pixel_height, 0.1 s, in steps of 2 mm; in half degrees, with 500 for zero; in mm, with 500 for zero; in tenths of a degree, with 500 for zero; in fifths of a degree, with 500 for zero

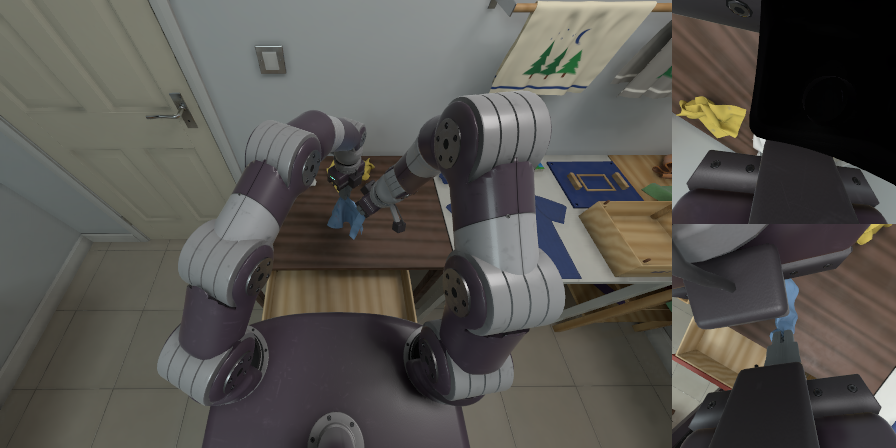R 79 623 450, -27 91 33, 76 0 65, 3. L 26 627 509, -2 100 3, -76 1 -65, 2. Base. Head 0 57. Camera 1628, 0 84 54, 100 0 0

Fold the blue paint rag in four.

R362208502500500500503 L343192501500500499517 B500500500
